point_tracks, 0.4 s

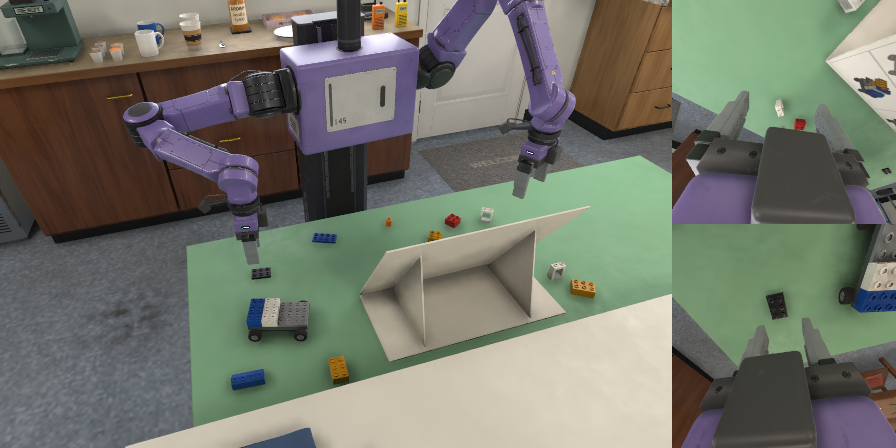R -196 64 1064, 3 79 61, 13 60 -79, 50. L 483 -100 1118, 4 79 61, -72 44 -53, 94. Base. Camera 787, -3 -79 -62
0: (244.3, 208.8, 0.991)
1: (252.5, 240.6, 1.092)
2: (252.0, 259.6, 1.037)
10: (540.7, 139.5, 1.044)
11: (517.2, 192.3, 1.088)
12: (539.9, 174.1, 1.148)
base: (0.000, 0.000, 0.000)

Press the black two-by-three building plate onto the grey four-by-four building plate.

0: (245.3, 217.0, 1.017)
1: (252.9, 247.1, 1.118)
2: (252.8, 266.1, 1.063)
10: (540.8, 139.7, 1.044)
11: (517.4, 192.5, 1.087)
12: (540.1, 174.3, 1.148)
